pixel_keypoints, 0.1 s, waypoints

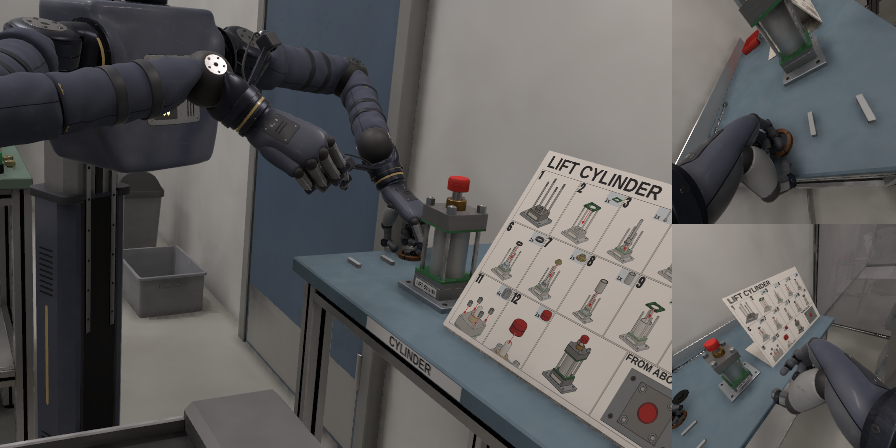R -5 -62 1076, 41 58 70, 73 24 -64, 11, tips 15 28 124, 15 65 125, 6 43 74, -10 40 66, -21 39 60. L 125 62 1467, -9 96 26, -73 -24 64, 8, tips 17 -30 107, 18 -63 107, 6 -43 74, -10 -40 66, -21 -39 60. Base. Camera 427, 9 -96 -26

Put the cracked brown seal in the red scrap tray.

R459347500488429501506437498t500500500i500500500m500500500l499500500 L571457500559546499569550502t500495500i500503501m501500500r500500500l500500500 B500500500
